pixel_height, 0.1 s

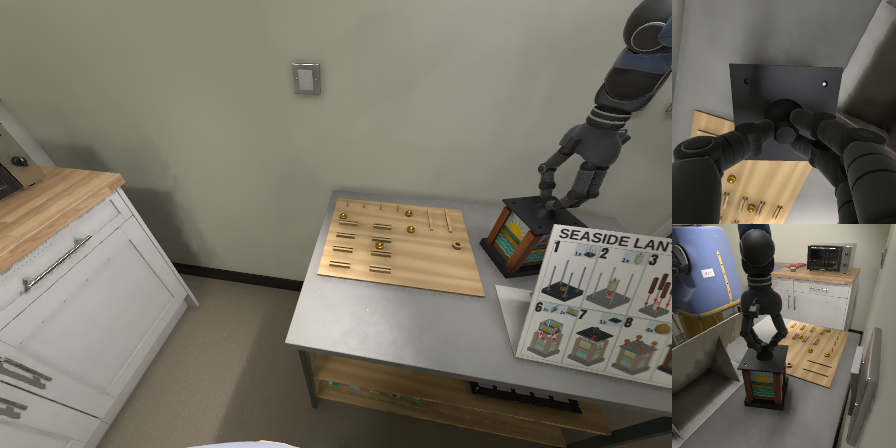R 528 387 515, -1 100 -2, 12 -2 -99, 15, tips 0 -21 176, 15 16 178, -15 18 178. Base. Camera 611, 0 68 74, 100 1 0

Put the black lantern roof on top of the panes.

R551198220500500500485t500519492i500486494m500483494 B500500500
